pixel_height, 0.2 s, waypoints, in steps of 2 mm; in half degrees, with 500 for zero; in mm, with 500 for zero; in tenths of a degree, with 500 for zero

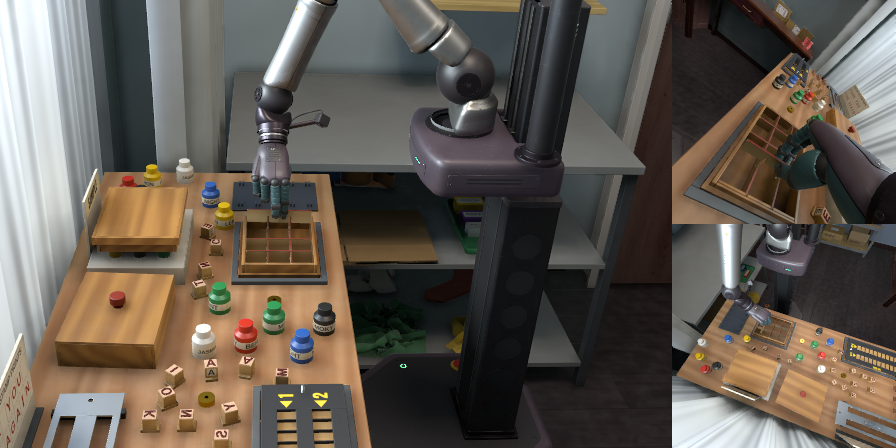R -75 819 1475, 1 100 -7, 5 -7 -100, 0, tips 15 40 124, 23 53 125, 6 53 125, -10 43 56, -21 39 53. Base. Camera 1693, 2 50 87, 100 -5 0

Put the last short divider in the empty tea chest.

R278213433498498499500t501515494i498492497m499493496r500500499l501500500 B500500500
